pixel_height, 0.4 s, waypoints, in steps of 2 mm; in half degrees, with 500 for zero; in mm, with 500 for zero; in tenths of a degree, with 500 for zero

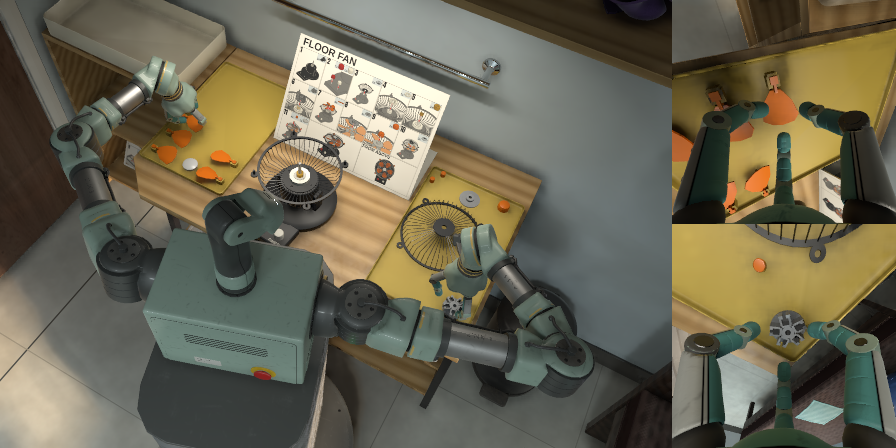R 343 1327 665, -1 100 0, 92 1 -39, 61, tips 0 -39 146, 33 20 146, -33 19 146. L -330 1336 1211, 17 93 33, 11 -35 93, 41, tips 0 28 147, 25 -14 146, -24 -14 146. Base. Camera 2167, 4 84 54, 100 -5 0

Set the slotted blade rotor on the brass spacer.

R457300416500500499500t500500500i500500500m500500500 L191114415500500500499t500500500i500500500m500500500 B500500500
